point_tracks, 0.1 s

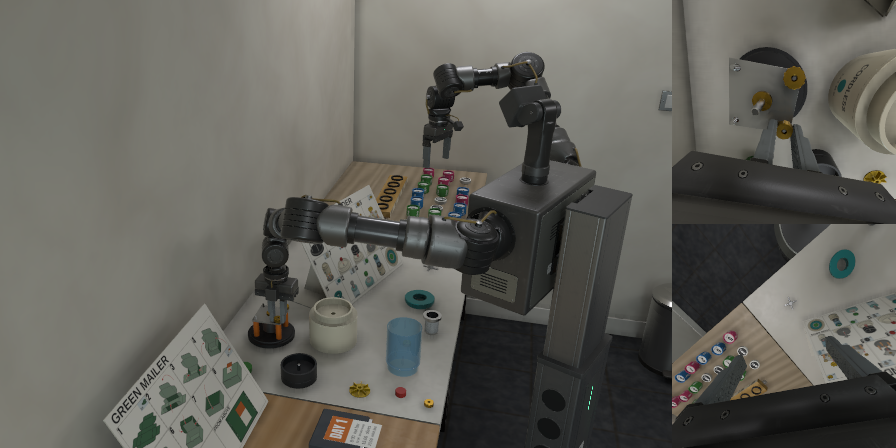R 330 -212 2172, 0 91 42, -63 32 -70, 110. L -162 259 1840, 0 91 41, 96 12 -26, 20. Base. Camera 1092, 0 -91 -42
0: (437.9, 122.9, 2.122)
1: (445.7, 153.5, 2.218)
2: (424.9, 163.5, 2.126)
10: (275.4, 278.3, 1.790)
11: (283.7, 317.2, 1.835)
12: (270.1, 314.9, 1.845)
base: (0.000, 0.000, 0.000)

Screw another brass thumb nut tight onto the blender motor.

0: (437.6, 123.0, 2.122)
1: (445.5, 153.6, 2.218)
2: (424.6, 163.6, 2.126)
10: (275.1, 278.8, 1.790)
11: (285.9, 318.0, 1.833)
12: (267.2, 314.9, 1.847)
base: (0.000, 0.000, 0.001)
